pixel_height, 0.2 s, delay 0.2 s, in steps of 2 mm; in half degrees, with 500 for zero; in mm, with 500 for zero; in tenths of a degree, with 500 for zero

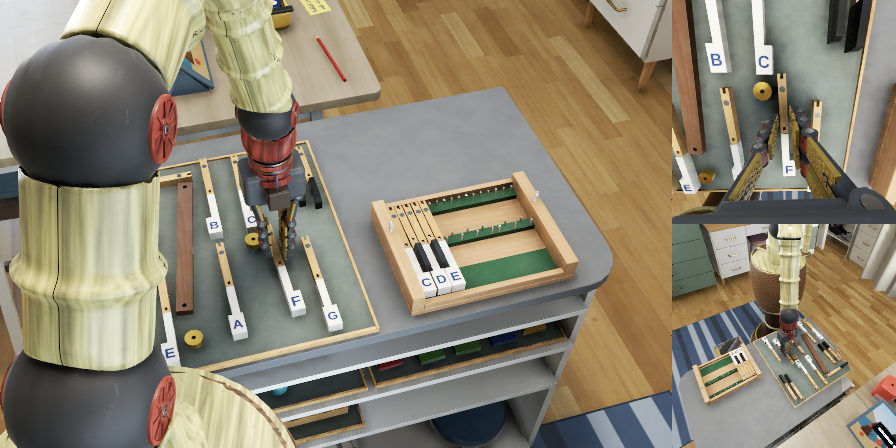R -90 985 830, -1 100 0, 96 1 29, 17. Base. Camera 1754, 0 75 66, 100 -1 0

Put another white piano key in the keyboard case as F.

R276247379500500500483
